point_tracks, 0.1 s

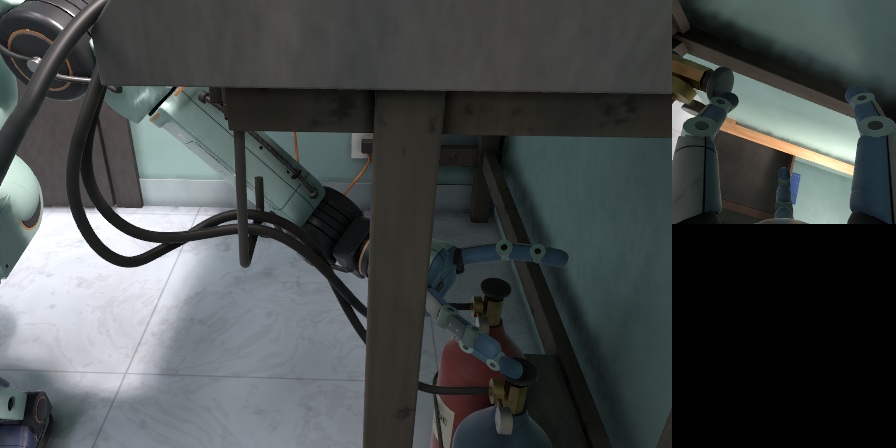R 182 103 645, 78 40 -48, -4 -74 -67, 137, tips 0 -66 151, 71 41 147, -71 41 147. Camera 884, 0 -85 -52
0: (415.4, 272.9, 0.703)
1: (504.1, 370.5, 0.697)
2: (528.2, 271.0, 0.592)
3: (0.000, -0.066, 0.151)
4: (0.071, 0.041, 0.147)
5: (-0.071, 0.041, 0.147)

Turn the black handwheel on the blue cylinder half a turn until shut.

0: (409.3, 274.9, 0.716)
1: (493.3, 374.0, 0.713)
2: (519.7, 274.4, 0.604)
3: (0.000, -0.102, 0.136)
